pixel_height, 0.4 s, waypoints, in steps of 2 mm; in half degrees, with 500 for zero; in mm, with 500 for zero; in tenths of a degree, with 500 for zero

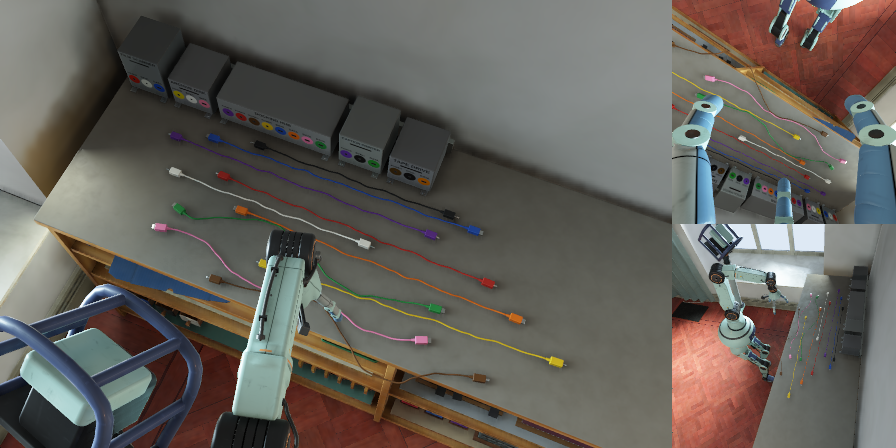R -71 1347 474, 0 100 0, -95 0 33, 142, tips 0 -82 147, 71 41 147, -71 41 147. Base. Camera 2512, 0 90 43, 100 0 0

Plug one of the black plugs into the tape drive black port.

R297302582500500500500 B594491478
